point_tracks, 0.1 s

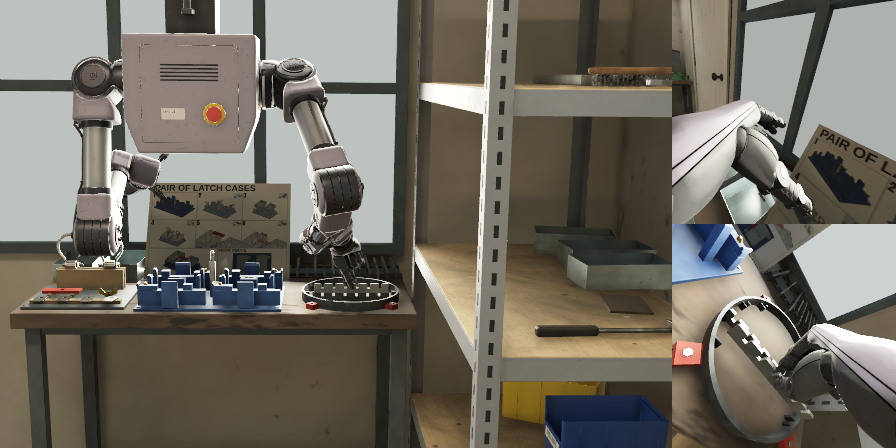R 38 154 2112, 33 91 23, -8 -22 97, 0, tips 15 41 124, 21 55 125, 5 55 125, -12 43 55, -28 40 50. L -538 -90 2313, 21 47 86, 88 30 -38, 96, tips 15 12 123, 26 -105 124, 5 -106 125, -16 -106 122, -40 -102 103. Base. Camera 589, 1 -98 -18
0: (334.3, 240.4, 2.084)
1: (350.0, 283.6, 2.102)
2: (349.3, 281.3, 2.122)
3: (0.015, 0.041, 0.124)
4: (0.021, 0.055, 0.125)
5: (0.005, 0.055, 0.125)
6: (-0.012, 0.043, 0.055)
7: (-0.028, 0.040, 0.050)
10: (127.8, 169.3, 2.210)
11: (162.1, 197.2, 2.292)
12: (129.8, 185.6, 2.335)
13: (0.015, 0.012, 0.123)
14: (0.026, -0.105, 0.124)
15: (0.005, -0.106, 0.125)
16: (-0.016, -0.106, 0.122)
17: (-0.040, -0.102, 0.103)
base: (0.000, 0.000, 0.000)

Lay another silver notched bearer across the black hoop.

0: (334.8, 242.3, 2.081)
1: (350.5, 285.3, 2.101)
2: (349.5, 283.0, 2.121)
3: (0.022, 0.080, 0.100)
4: (0.019, 0.033, 0.114)
5: (0.005, 0.034, 0.112)
7: (-0.027, 0.040, 0.050)
